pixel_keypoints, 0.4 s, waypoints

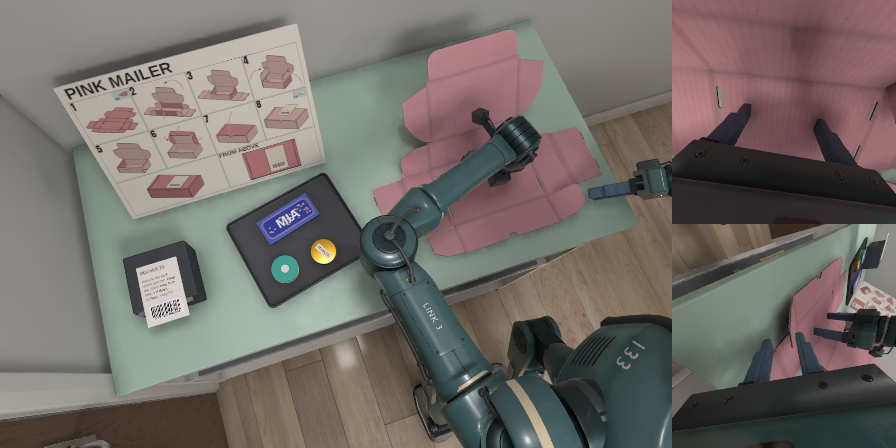R 531 -61 982, -79 16 60, -61 -4 -79, 32. L 302 -100 1019, -2 21 98, 98 -18 6, 88. Base. Camera 958, 0 -30 -95

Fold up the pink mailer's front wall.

R828438512760458506756454505 L659402510665423509614439509 B500500500
